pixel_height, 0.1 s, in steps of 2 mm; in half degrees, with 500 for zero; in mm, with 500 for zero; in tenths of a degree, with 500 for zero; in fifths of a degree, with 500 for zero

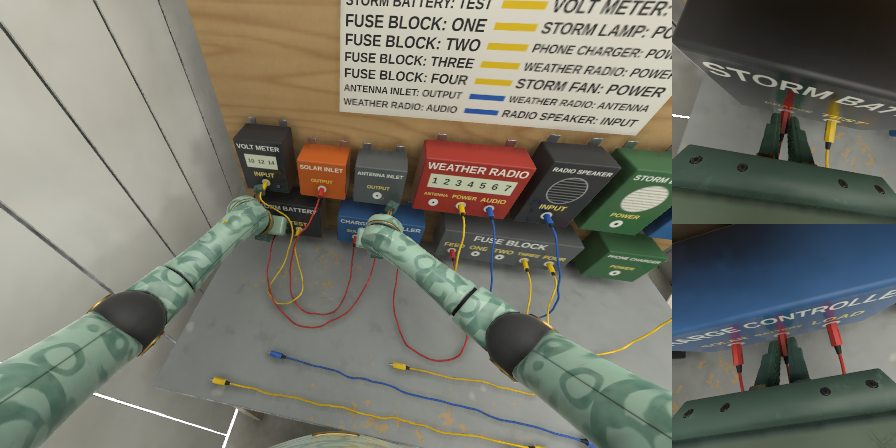R 118 598 476, 10 83 55, 98 0 -18, 11. L -178 597 531, 9 83 55, 98 1 -17, 11. Base. Head 0 47. Camera 1477, 0 73 68, 100 0 0

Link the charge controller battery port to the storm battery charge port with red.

R376240440502500500489 L277226440501500499489 B500500500
